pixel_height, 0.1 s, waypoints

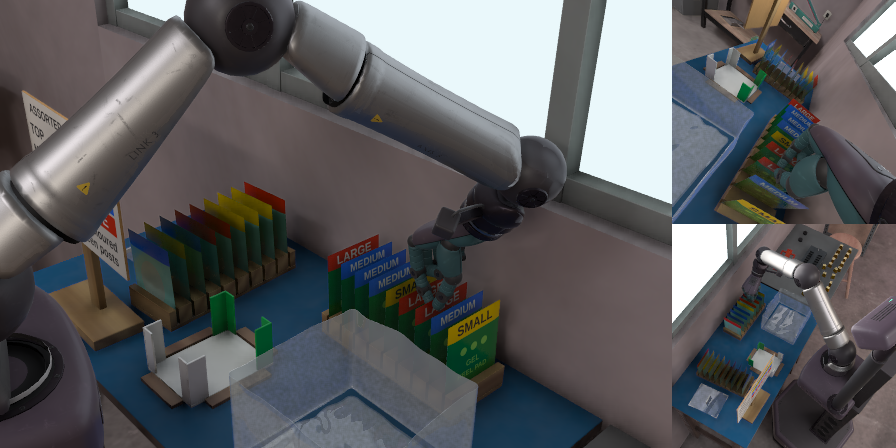R 129 574 861, 2 100 -3, -66 4 75, 0, tips 16 40 123, 16 55 124, 6 44 66, -10 41 59, -21 41 53. Base. Camera 707, 0 48 88, 100 -1 0

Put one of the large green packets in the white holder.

R434289145500501501500t500504499i501496499m500501497r500501498l500500499 B499500500
